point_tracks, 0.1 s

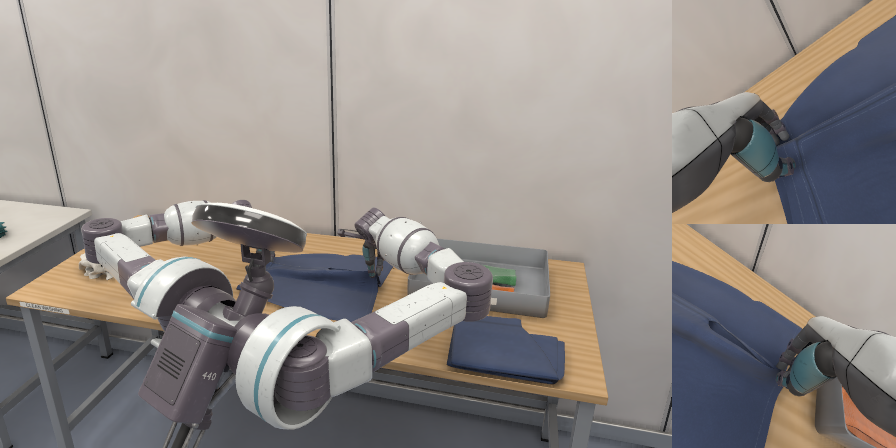R 126 161 1978, 1 92 39, 28 -38 88, 0, tips 22 50 152, 30 70 155, 6 68 153. L -258 137 2151, 2 93 37, -28 36 -89, 35, tips 22 -31 153, 30 -87 154, 6 -88 154. Base. Camera 1799, -2 -92 -40
0: (372.6, 238.2, 1.931)
1: (371.5, 271.9, 1.969)
2: (372.9, 269.2, 1.987)
3: (0.022, 0.050, 0.152)
4: (0.030, 0.070, 0.155)
5: (0.006, 0.068, 0.153)
10: (262.7, 230.3, 2.106)
11: (261.8, 263.6, 2.127)
12: (267.7, 257.2, 2.176)
13: (0.022, -0.031, 0.153)
14: (0.030, -0.087, 0.154)
15: (0.006, -0.088, 0.154)
base: (0.000, 0.000, 0.000)

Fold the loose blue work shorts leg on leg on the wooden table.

0: (372.6, 238.2, 1.931)
1: (371.6, 271.8, 1.969)
2: (372.9, 269.2, 1.987)
3: (0.023, 0.062, 0.148)
4: (0.029, 0.059, 0.150)
5: (0.006, 0.067, 0.153)
10: (262.4, 230.9, 2.105)
11: (261.5, 264.2, 2.125)
12: (267.3, 257.8, 2.175)
13: (0.022, -0.032, 0.153)
14: (0.030, -0.085, 0.154)
15: (0.006, -0.087, 0.154)
